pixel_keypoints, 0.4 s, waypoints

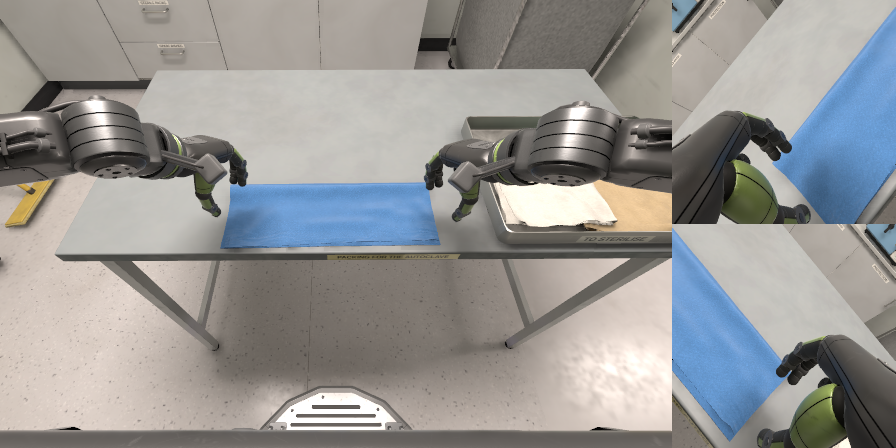R 182 -44 537, -1 56 83, -35 -78 53, 56, tips 15 11 125, 24 82 125, 6 82 125, -10 40 66, -21 39 60. L -184 -51 546, 0 57 82, -34 77 -54, 55, tips 15 -12 125, 24 -82 125, 6 -82 125, -10 -40 66, -21 -39 59. Base. Head 0 55. Camera 1328, 0 -57 -82

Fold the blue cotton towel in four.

R586346558589449558552413539t500500500i500500500m500500500r500500501l501500500 L408380487405483497443444482t500500500i500499500m500501500r500500500l499500500 B500500500
